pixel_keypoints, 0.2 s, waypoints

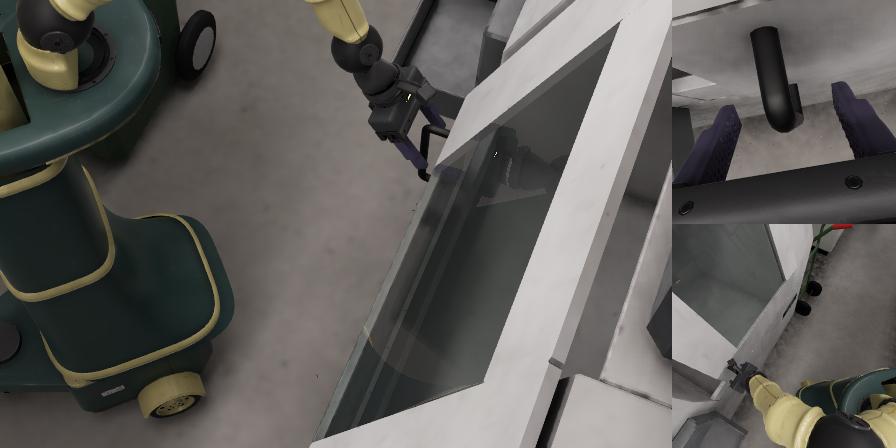R 148 -131 1745, 52 58 63, -39 82 -43, 70. Camera 2516, -2 -47 -88

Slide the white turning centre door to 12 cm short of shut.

R538285489
